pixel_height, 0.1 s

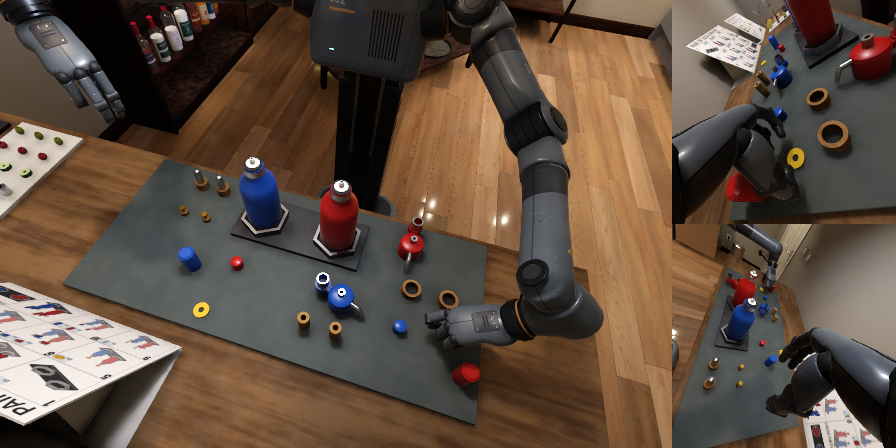R -399 397 513, 0 100 0, 68 0 -73, 54, tips 17 11 124, 27 82 125, 6 82 125, -13 41 66. L 255 661 189, 0 100 0, 100 0 -2, 26, tips 17 -17 107, 27 -75 109, 6 -44 75, -13 -40 67. Base. Camera 704, 3 83 55, 100 -4 0

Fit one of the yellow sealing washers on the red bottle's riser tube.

R103102307500500500501t500500500i500501500r500500500 L448334028500500500499t500500500i500500500m500500501r500500500 B500500500
